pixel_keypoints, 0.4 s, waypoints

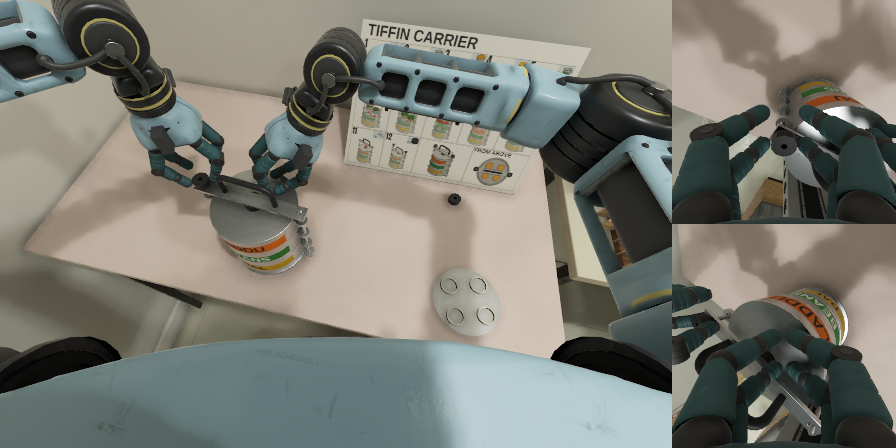R -111 -77 489, -51 50 70, 83 5 56, 4, tips 19 -10 131, 19 10 131, -19 10 131, -19 -10 132. L -230 -92 475, 0 46 89, 98 -19 10, 26, tips 19 22 132, 19 -21 131, -19 -22 132, -19 22 132. Base. Head 0 63. Camera 576, 0 -45 -89

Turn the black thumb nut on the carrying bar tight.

R464360509427433504444437512t500500500i500508503m500509503r500500499 L315337493369409509343436481t500503500i500496500m500498499r500503499 B500500500 E500499
